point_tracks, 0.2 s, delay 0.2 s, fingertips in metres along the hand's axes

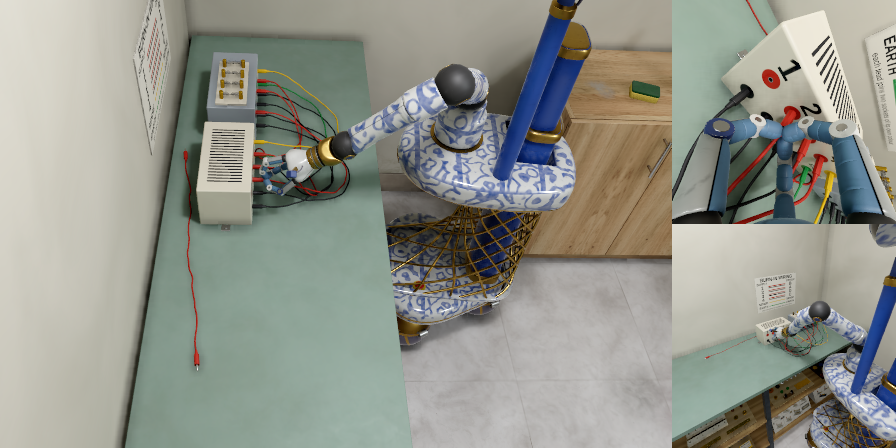R -198 -122 1801, -89 32 32, -26 -94 22, 2, tips 0 -11 132, 5 3 129, -9 6 132. Base. Camera 1397, 7 -65 -76
0: (300.8, 162.4, 1.762)
1: (263.1, 181.8, 1.799)
2: (261.2, 174.2, 1.803)
3 thumb: (0.000, -0.011, 0.132)
4 index: (0.005, 0.003, 0.129)
5 middle: (-0.009, 0.006, 0.132)
base: (0.000, 0.000, 0.000)

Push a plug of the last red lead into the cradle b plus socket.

0: (301.3, 162.4, 1.762)
1: (264.7, 185.4, 1.797)
2: (260.9, 170.6, 1.806)
3 thumb: (0.000, -0.019, 0.133)
4 index: (0.016, 0.009, 0.132)
5 middle: (-0.017, 0.009, 0.133)
